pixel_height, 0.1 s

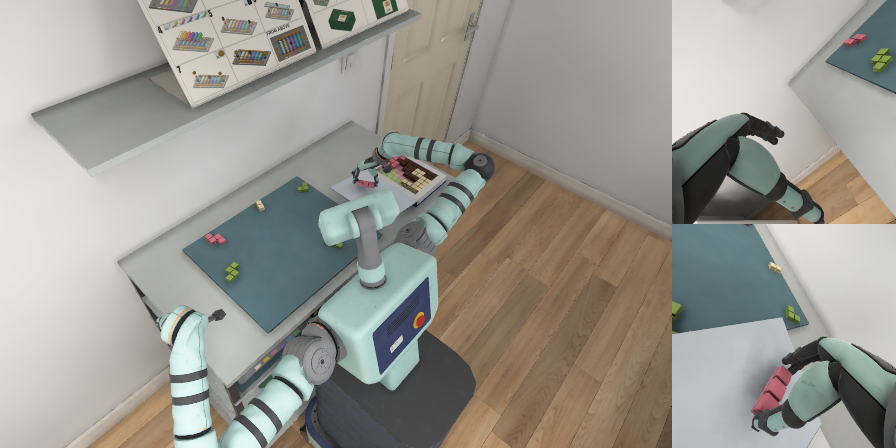R 143 1039 1154, 11 99 -5, -93 12 34, 65, tips 13 3 105, 17 84 106, 3 77 105. L -342 938 477, 0 100 0, 79 0 -61, 81, tips 13 10 103, 18 -89 104, 3 -90 105. Base. Camera 1134, 2 74 67, 100 -3 0

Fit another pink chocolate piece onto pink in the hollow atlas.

R377177095499512498485t500504500i500500500m500497500 L179337197 B500500500
